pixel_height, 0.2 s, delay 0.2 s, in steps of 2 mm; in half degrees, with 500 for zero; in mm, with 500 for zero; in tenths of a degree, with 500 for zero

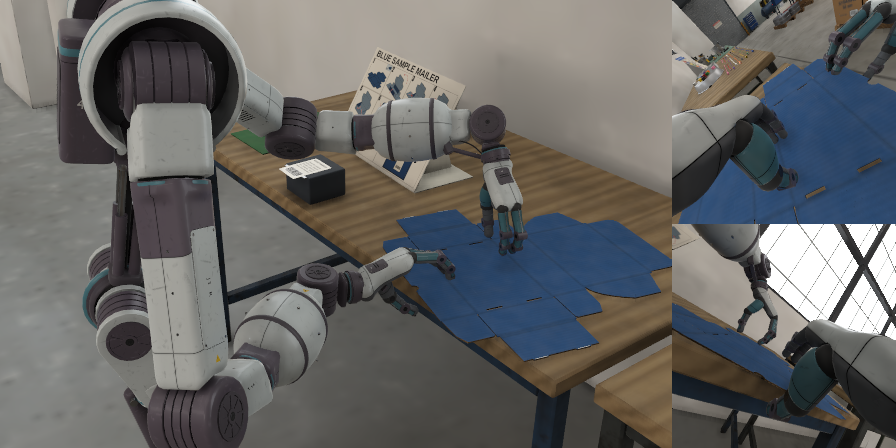R 172 920 1450, 71 67 23, 63 -74 21, 86, tips 22 6 153, 30 112 155, 6 112 155. L 344 895 1619, 1 100 0, -32 0 95, 60, tips 21 -18 153, 30 -98 155, 6 -99 155. Base. Camera 1741, -1 47 88, 100 2 0

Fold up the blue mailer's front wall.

R432288411500499500497t499500500i500498500m500498500 L494246412500499500500t500500500i500500500m500500500 B500500500
